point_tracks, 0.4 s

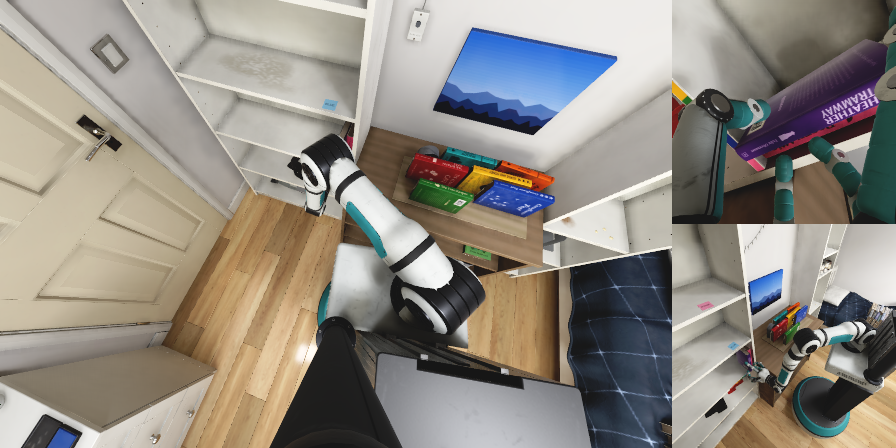R -9 -277 1020, 30 -82 49, 95 28 -11, 50, tips 0 -33 146, 109 -35 132, 19 27 146, -19 26 146, -110 -36 132. Base. Camera 904, 0 -36 -93
0: (324.7, 181.5, 0.961)
1: (325.8, 160.3, 1.024)
2: (340.4, 164.1, 1.016)
3: (0.000, -0.033, 0.146)
4: (0.109, -0.035, 0.132)
5: (0.019, 0.027, 0.146)
6: (-0.019, 0.026, 0.146)
7: (-0.110, -0.036, 0.132)
base: (0.000, 0.000, 0.000)

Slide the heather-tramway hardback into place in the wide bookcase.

0: (324.5, 177.3, 0.979)
1: (325.0, 157.0, 1.043)
2: (339.5, 160.5, 1.035)
4: (0.112, -0.036, 0.130)
5: (0.020, 0.027, 0.146)
6: (-0.019, 0.027, 0.146)
7: (-0.113, -0.037, 0.129)
